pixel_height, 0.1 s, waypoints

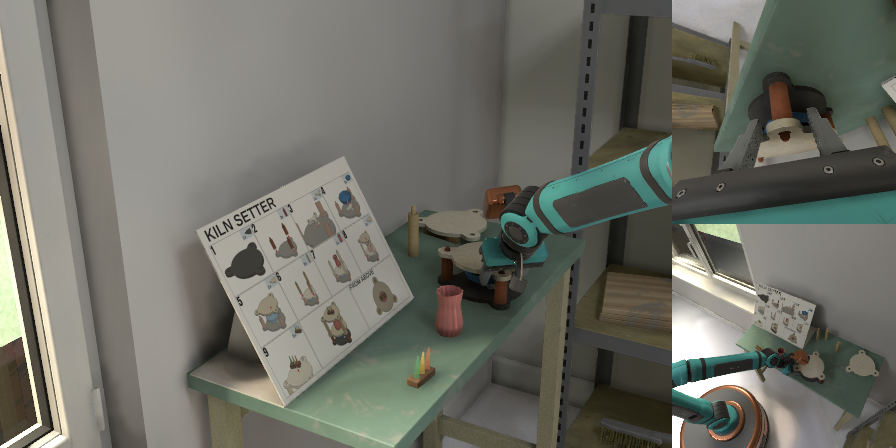R 296 727 1517, -9 79 61, -99 0 -14, 56. Camera 789, -1 37 93, 100 3 0

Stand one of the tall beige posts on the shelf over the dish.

R501273072500499501500
